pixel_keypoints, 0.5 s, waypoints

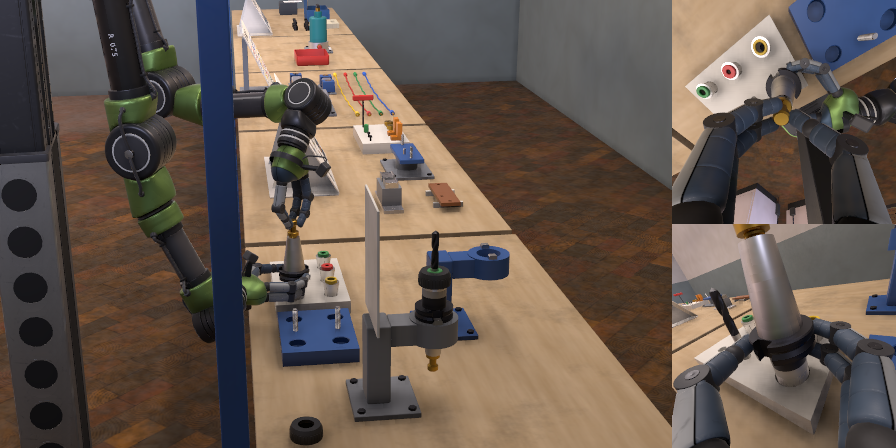R -88 105 2021, 77 -19 61, 63 37 -68, 51, tips 0 -38 145, 12 35 146, -12 26 146. L -86 -7 1983, 2 94 34, -52 30 -80, 6, tips 0 13 143, 12 -10 145, -12 -11 145. Base. Camera 1640, -1 -94 -33

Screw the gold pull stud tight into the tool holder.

R407596500447567497464585503t500530492i500472492m500476491 L454405500452496498459489501t500502500i500498500m500498500 B500500500
